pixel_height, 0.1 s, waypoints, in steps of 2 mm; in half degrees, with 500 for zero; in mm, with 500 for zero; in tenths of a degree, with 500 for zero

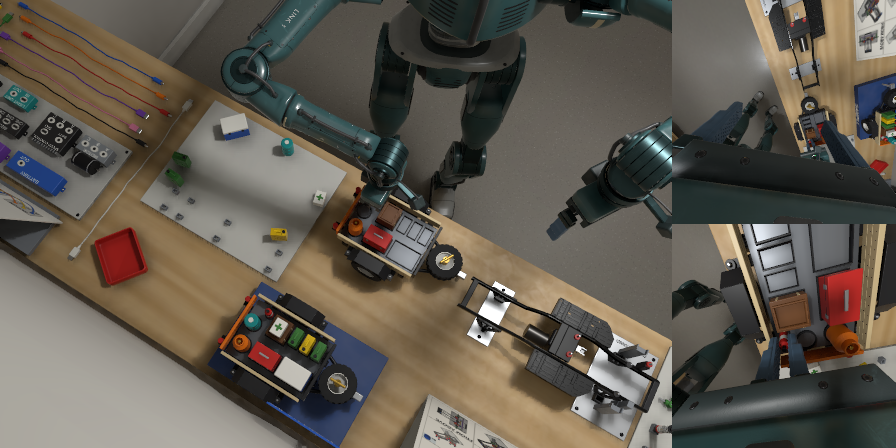R 92 1222 470, -1 100 1, -52 0 -86, 13. L 394 903 316, 0 100 -1, -89 0 -46, 110. Base. Camera 2172, 0 95 32, 100 0 0

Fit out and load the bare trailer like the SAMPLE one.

R379197475500500500514 L585215634 B500499500
